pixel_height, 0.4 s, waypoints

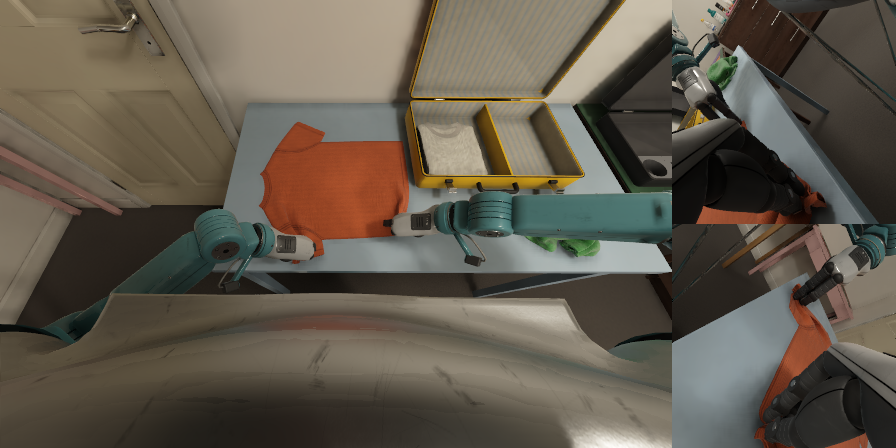R 158 536 226, -4 94 34, -100 -4 -1, 0, tips 13 40 125, 22 50 126, 4 51 126. L -84 536 160, 0 98 21, -100 0 -1, 0, tips 14 -44 125, 23 -52 126, 5 -45 124. Base. Head 1 66. Camera 553, 0 91 41, 100 0 0

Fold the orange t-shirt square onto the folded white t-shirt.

R396228017500500500500t506534483i497480489m501489494 L301252018500500500500t506464483i496523488m500507496 B500500500
